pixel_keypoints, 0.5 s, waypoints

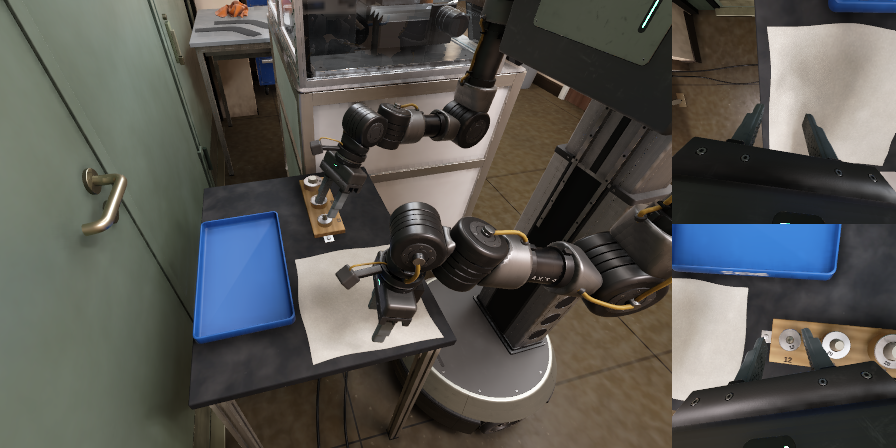R -23 -43 794, -40 80 45, -52 -60 60, 49. L 73 169 586, -17 73 66, -2 -67 74, 54. Base. Camera 594, 0 -72 -69

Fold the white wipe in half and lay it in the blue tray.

R510406500497484500482460500 L560578501537619491541663511 B500500500
